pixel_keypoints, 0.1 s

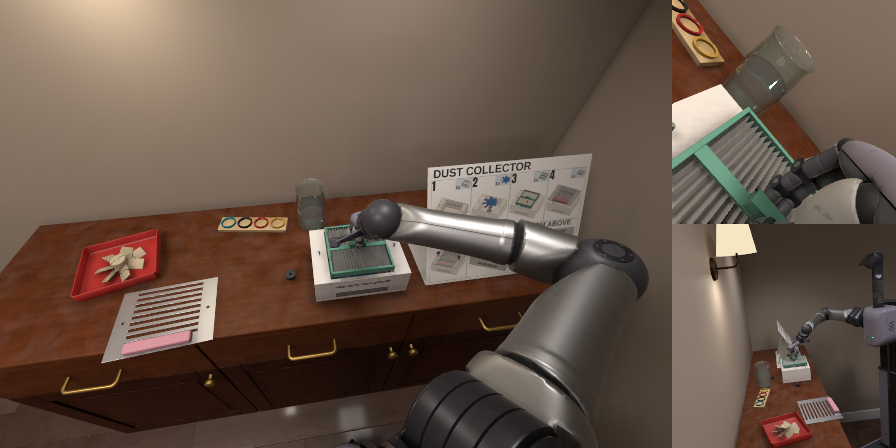R 51 43 676, -2 68 73, -15 -72 67, 7, tips 13 28 104, 19 48 106, 5 48 105, -8 36 47. Base. Head -33 46. Camera 1486, 0 -70 -72

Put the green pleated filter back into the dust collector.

R524474509520532512519522504t501512496i500495498m500495497r500500500 B500500500
